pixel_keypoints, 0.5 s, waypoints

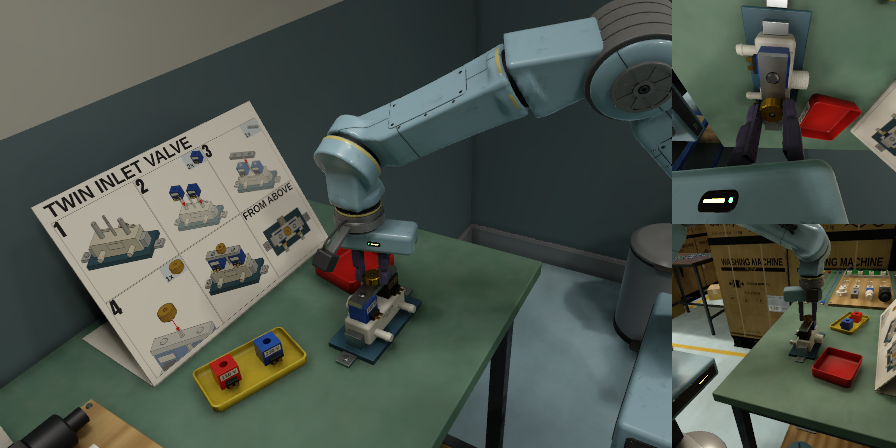R 42 72 818, 10 84 54, -94 -9 32, 24. Base. Camera 603, -11 -84 -53

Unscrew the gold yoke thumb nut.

R524474485538570507523588464 B500500500
